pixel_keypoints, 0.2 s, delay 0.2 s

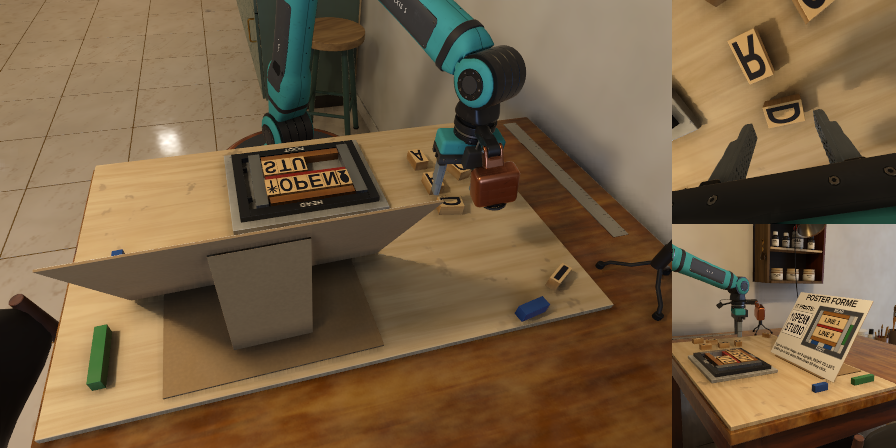R 231 -71 812, -3 70 71, 100 -2 7, 64. Camera 593, 3 -70 -71

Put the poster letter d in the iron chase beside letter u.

R631378517
